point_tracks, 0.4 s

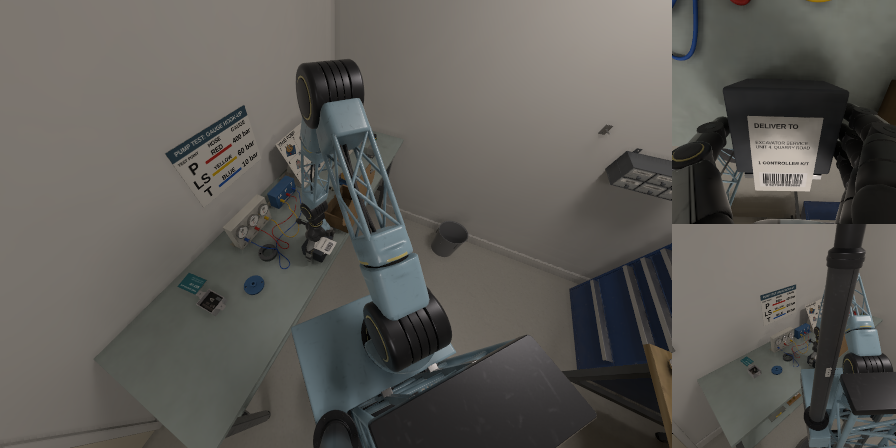R -86 100 1094, 0 60 80, 47 -71 53, 139, tips 0 -82 176, 30 80 178, 0 80 178, -30 80 178. Base. Camera 988, 0 -60 -80
0: (315.8, 229.4, 0.998)
1: (308.9, 256.4, 1.052)
2: (325.4, 231.7, 1.136)
3: (0.000, -0.082, 0.176)
4: (0.030, 0.080, 0.178)
5: (0.000, 0.080, 0.178)
6: (-0.030, 0.080, 0.178)
base: (0.000, 0.000, 0.000)

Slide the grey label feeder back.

0: (315.8, 229.4, 0.997)
1: (309.7, 255.1, 1.055)
2: (324.7, 232.8, 1.132)
3: (0.000, -0.073, 0.176)
4: (0.030, 0.071, 0.178)
5: (0.000, 0.071, 0.178)
6: (-0.030, 0.071, 0.178)
